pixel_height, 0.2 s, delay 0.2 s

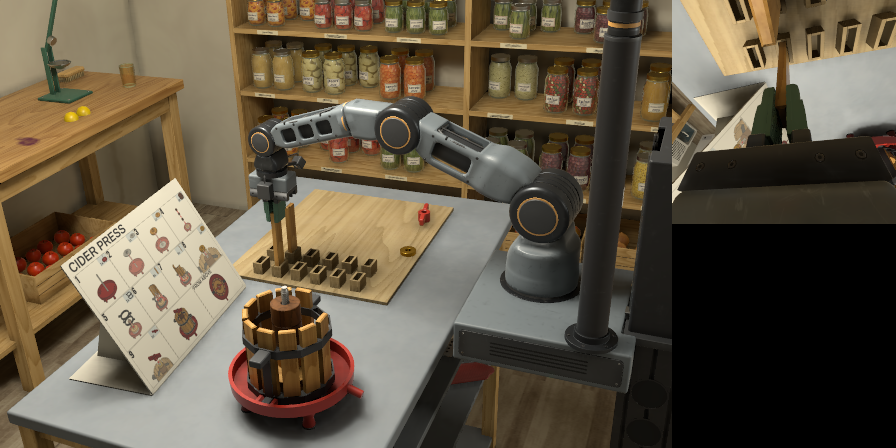R -178 804 1702, 0 100 0, 92 0 -40, 9. Base. Camera 971, -2 44 90, 100 5 0

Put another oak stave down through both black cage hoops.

R277190245500494500498 B500500500
